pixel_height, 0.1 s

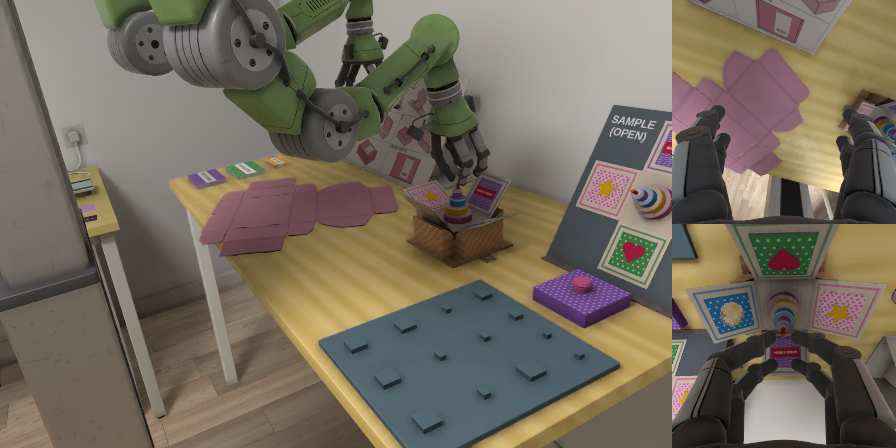R 212 328 959, 23 97 12, -47 0 89, 15, tips 19 -16 146, 18 16 146, -18 16 146, -18 -16 146. L 46 227 1223, 0 100 0, 73 0 -69, 126, tips 18 74 147, 18 -74 147, -18 -74 147, -18 74 147. Base. Camera 476, -4 39 92, 99 10 0

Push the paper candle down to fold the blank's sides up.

R462175140500500500499t500501500i500500500m500499500r500501500 L365102249 B500500500
